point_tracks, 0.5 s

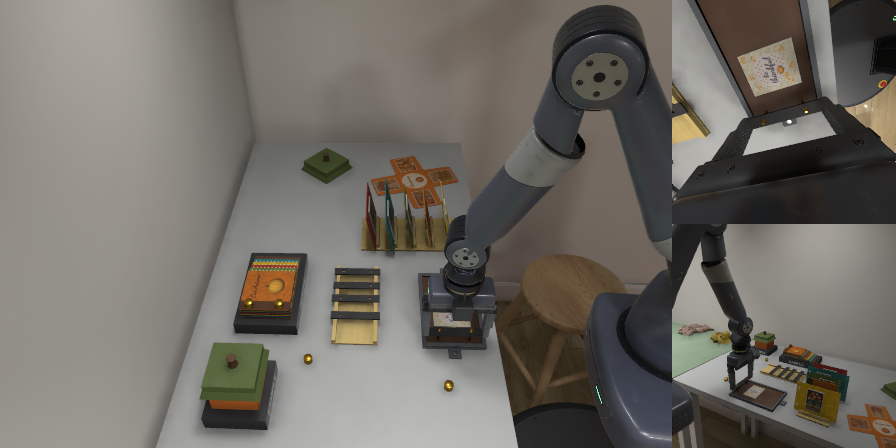R 223 196 1015, 5 75 66, 100 1 -9, 98. Base. Camera 869, -5 -75 -66
0: (461.1, 284.5, 0.936)
1: (422.6, 326.9, 1.020)
2: (486.8, 328.6, 1.010)
base: (0.000, 0.000, 0.000)

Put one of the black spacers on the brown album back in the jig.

0: (460.0, 291.0, 0.947)
1: (422.7, 332.4, 1.031)
2: (484.8, 334.1, 1.021)
